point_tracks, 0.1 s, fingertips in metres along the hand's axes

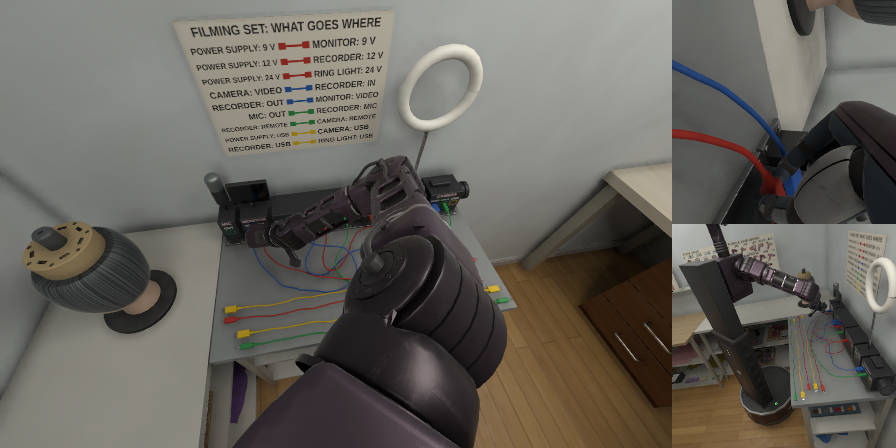R -218 44 779, -15 -2 99, -98 14 -14, 3, tips 12 28 104, 13 49 105, 5 37 54, -9 36 48, -18 35 43. Base. Head -59 52. Camera 698, 0 -61 -79
0: (255.0, 241.7, 0.661)
1: (265.2, 237.4, 0.781)
2: (257.4, 238.5, 0.778)
3 thumb: (0.012, 0.028, 0.104)
4 index: (0.013, 0.049, 0.105)
5 middle: (0.005, 0.037, 0.054)
6 ring: (-0.009, 0.036, 0.048)
7 little: (-0.018, 0.035, 0.043)
base: (0.000, 0.000, 0.000)
head: (-1.038, 0.908)

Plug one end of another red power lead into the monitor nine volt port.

0: (255.0, 241.7, 0.660)
1: (264.7, 237.5, 0.780)
2: (257.8, 238.5, 0.778)
3 thumb: (0.013, 0.033, 0.103)
4 index: (0.015, 0.044, 0.104)
6 ring: (-0.009, 0.035, 0.049)
7 little: (-0.018, 0.035, 0.044)
